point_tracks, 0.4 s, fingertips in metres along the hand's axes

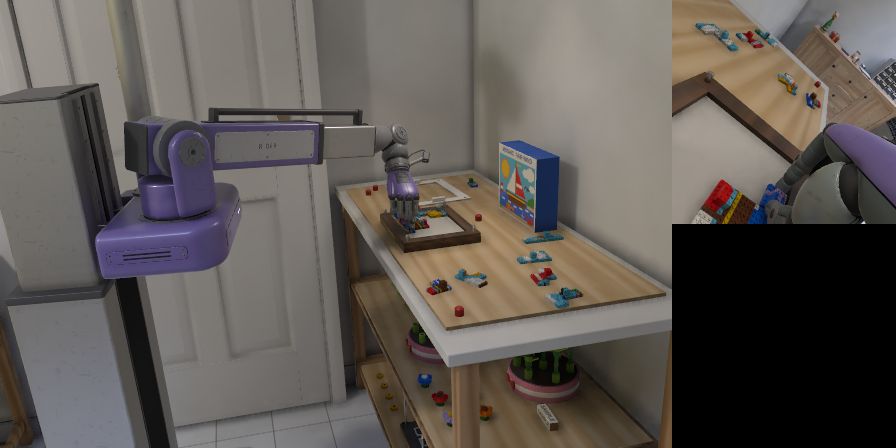R 188 -2 1596, 5 96 29, 13 28 -95, 0, tips 16 39 122, 16 62 122, 7 34 79, -8 30 71, -17 31 63. Base. Camera 582, -8 -94 -33
0: (408.0, 176.2, 1.561)
1: (408.0, 221.2, 1.605)
2: (410.0, 223.4, 1.586)
3 thumb: (0.016, 0.039, 0.122)
4 index: (0.016, 0.062, 0.122)
5 middle: (0.007, 0.034, 0.079)
6 ring: (-0.008, 0.030, 0.071)
7 little: (-0.017, 0.031, 0.063)
base: (0.000, 0.000, 0.000)

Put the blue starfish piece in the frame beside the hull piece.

0: (406.7, 176.3, 1.564)
1: (406.8, 221.3, 1.608)
2: (408.8, 223.4, 1.589)
3 thumb: (0.016, 0.043, 0.121)
4 index: (0.016, 0.059, 0.121)
6 ring: (-0.008, 0.030, 0.070)
7 little: (-0.017, 0.032, 0.064)
